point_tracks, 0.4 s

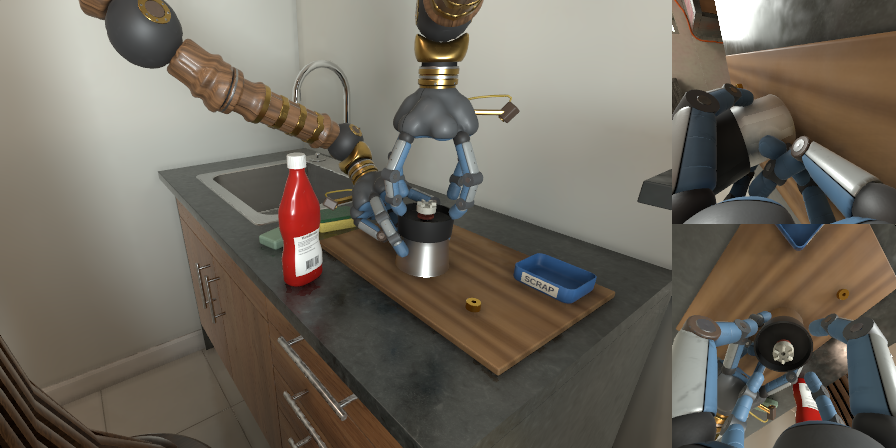R 158 -46 655, 1 92 40, -84 23 -49, 104, tips 0 -63 179, 61 0 179, 0 61 179, -61 0 179. L 142 54 731, 43 83 -36, -82 53 22, 13, tips 0 -37 112, 71 2 179, -2 -70 179, 22 0 131. Base. Camera 365, -2 -92 -40
0: (432.9, 125.5, 0.607)
1: (451.6, 189.8, 0.686)
2: (399.4, 203.9, 0.625)
3: (0.000, -0.063, 0.179)
4: (0.061, 0.000, 0.179)
5: (0.000, 0.061, 0.179)
6: (-0.061, 0.000, 0.179)
10: (379.1, 201.0, 0.775)
11: (401.3, 255.7, 0.735)
12: (416.3, 246.8, 0.728)
13: (0.000, -0.037, 0.112)
14: (0.071, 0.002, 0.179)
15: (-0.002, -0.070, 0.179)
16: (0.022, 0.000, 0.131)
base: (0.000, 0.000, 0.000)

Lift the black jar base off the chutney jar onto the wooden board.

0: (431.5, 142.7, 0.619)
1: (451.5, 203.7, 0.699)
2: (397.0, 219.7, 0.635)
3: (0.000, -0.065, 0.179)
4: (0.066, 0.000, 0.179)
5: (0.000, 0.065, 0.179)
6: (-0.066, 0.000, 0.179)
10: (379.0, 201.5, 0.775)
11: (403.8, 254.7, 0.734)
12: (413.0, 249.3, 0.730)
13: (0.000, -0.034, 0.122)
14: (0.052, -0.009, 0.176)
15: (0.008, -0.051, 0.176)
16: (0.027, 0.000, 0.118)
